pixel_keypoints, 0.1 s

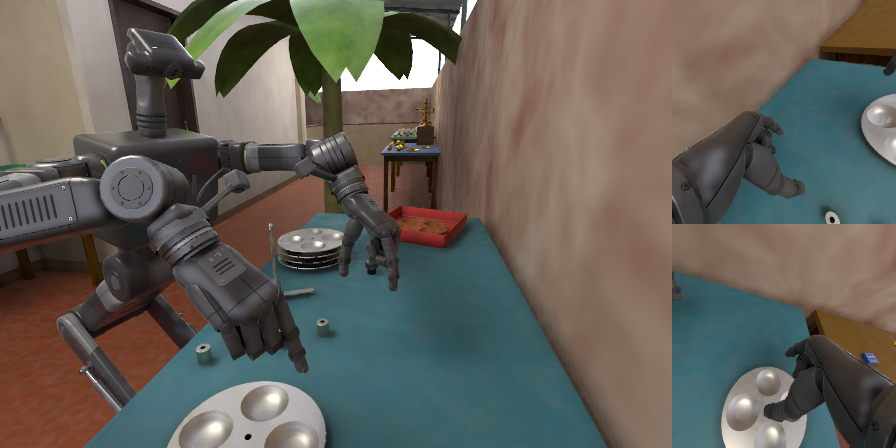R -82 146 427, 15 88 45, 80 16 -57, 56, tips 15 0 124, 15 100 126, 6 44 73, -10 40 65, -22 40 58. L 54 87 602, -9 99 13, -80 -15 58, 56, tips 15 1 124, 15 -95 126, 6 -44 74, -10 -40 66, -22 -39 59. Base. Camera 407, -3 -95 -30

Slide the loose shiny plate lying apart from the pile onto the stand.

R405554502412664498453695504t500500500i500500500m500500501r500500500l500500501 L538470501511567503552584498t500501500m500500500r500500499l500500499 B499463460
